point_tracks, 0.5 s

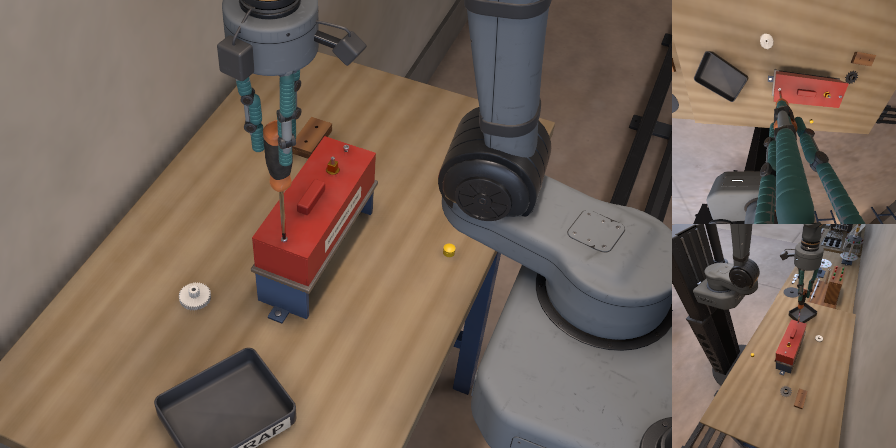R -70 -98 1094, -1 67 74, -42 -68 60, 31. Base. Camera 1059, 0 -67 -74
0: (272.3, 60.5, 1.005)
1: (284.9, 154.2, 1.079)
2: (268.6, 127.7, 1.109)
base: (0.000, 0.000, 0.000)

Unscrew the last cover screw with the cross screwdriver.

0: (273.5, 61.9, 1.005)
1: (294.2, 141.5, 1.095)
2: (260.9, 142.5, 1.093)
